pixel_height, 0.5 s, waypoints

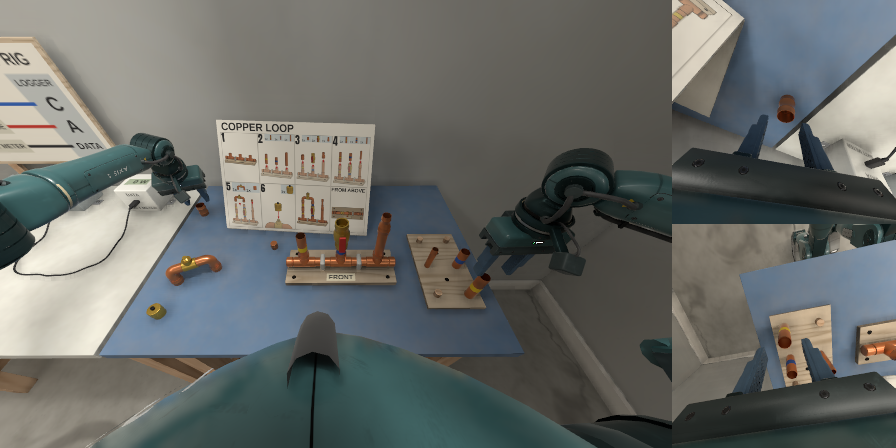R 311 376 243, -1 100 -1, -100 -1 -4, 48. L -424 437 527, -11 94 33, -94 1 -33, 44. Base. Head -4 46. Camera 501, 0 72 69, 100 0 0

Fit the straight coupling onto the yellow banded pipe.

R494267125500500500500 L201208022500500500492 B500500500 E500500
